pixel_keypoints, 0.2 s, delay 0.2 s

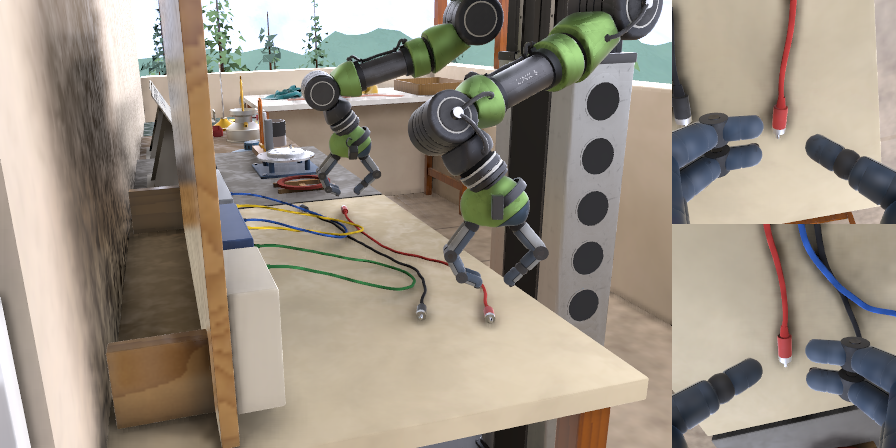R 23 -66 1384, -6 93 37, -99 0 -17, 30, tips 0 -24 130, 12 23 131, -12 23 131. L 217 85 877, 3 98 21, 99 0 -14, 29, tips 0 24 130, 12 -23 131, -12 -22 131. Base. Camera 395, -3 -95 -30

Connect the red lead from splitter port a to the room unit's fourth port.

R511378502518458502499458503t500504500i500496500m500496500 L654469504669596504636595503t500496500i500504500m500503500
